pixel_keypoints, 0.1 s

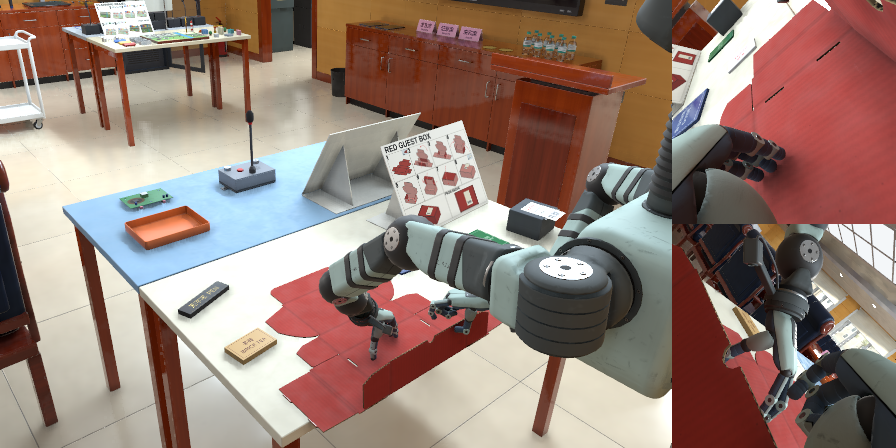R 234 222 1277, -46 76 46, -87 -49 -7, 29, tips 12 10 91, 13 68 92, 5 37 62, -9 34 55. L 106 271 1318, 8 90 43, -56 39 -73, 80, tips 14 5 104, 18 -88 104, 4 -87 106, -11 -89 102. Base. Camera 1629, 2 -89 -45

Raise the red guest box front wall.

R656585488635654489613636488t499499500i500500500m500500500r500500500 L544617503536701502556669499t502500500i500501500m500503501r500501500 B500500500
